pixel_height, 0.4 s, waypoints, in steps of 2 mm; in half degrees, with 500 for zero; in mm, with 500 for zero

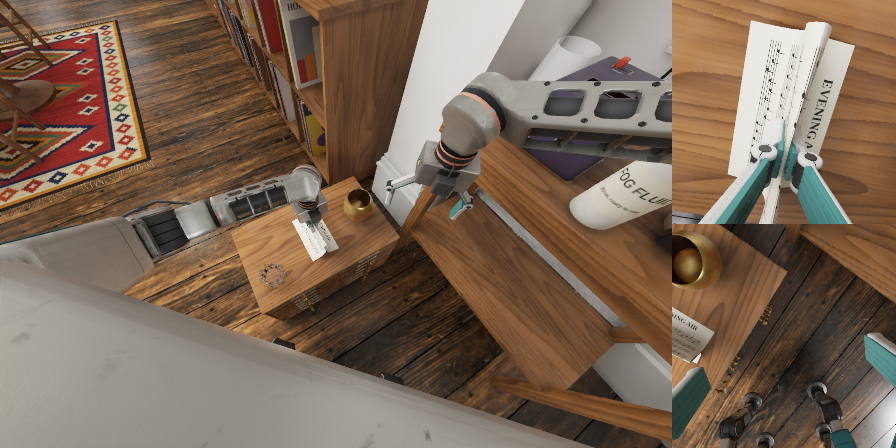R 207 474 292, 0 100 0, 96 0 -27, 144. L -82 735 370, 0 100 0, 87 0 49, 1. Camera 1122, 0 89 46, 100 0 0

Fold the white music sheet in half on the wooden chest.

R418207323 L315223204513500474499
